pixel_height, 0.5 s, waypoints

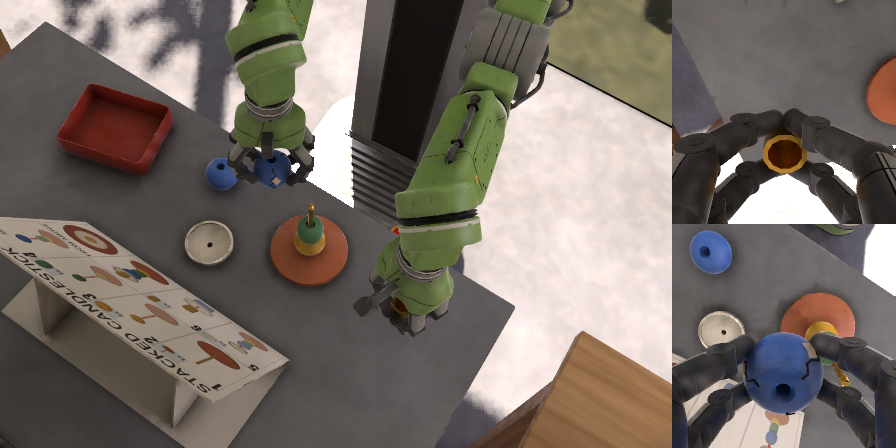R -44 873 540, 1 100 -1, 100 -1 -4, 36, tips 18 -27 146, 18 26 146, -18 27 146, -18 -27 146. L 135 858 323, 0 100 0, -59 0 81, 0, tips 20 6 146, 18 -8 146, -18 -7 146, -18 9 146. Base. Camera 1073, 5 89 46, 100 -5 0

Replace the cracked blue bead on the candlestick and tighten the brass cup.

R179125143501519500485t500506498i500491498m500489497r500511497 L402305216500500500501t499493497i500511495m500511495r500489495 B500500500
